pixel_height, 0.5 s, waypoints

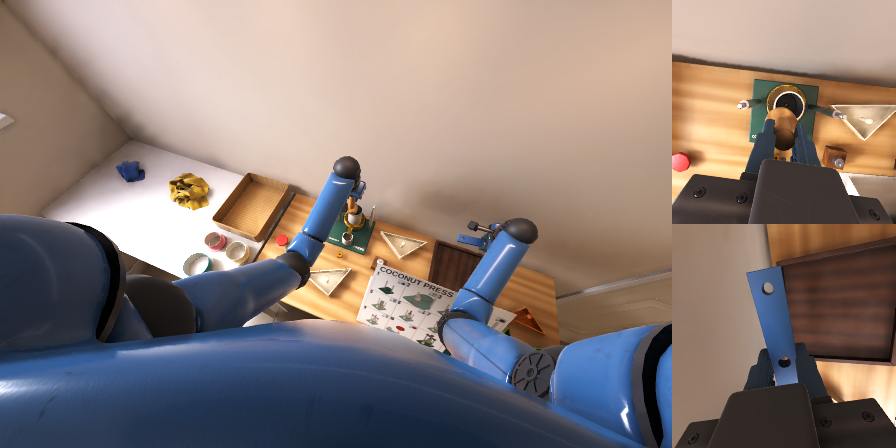R 543 742 345, 22 94 27, -29 33 -90, 28. L 63 689 519, 14 95 29, 90 0 -43, 22. Base. Camera 962, 0 87 50, 100 0 0

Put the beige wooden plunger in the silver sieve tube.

R485242221500500500493 L357195253500500500493 B500500500
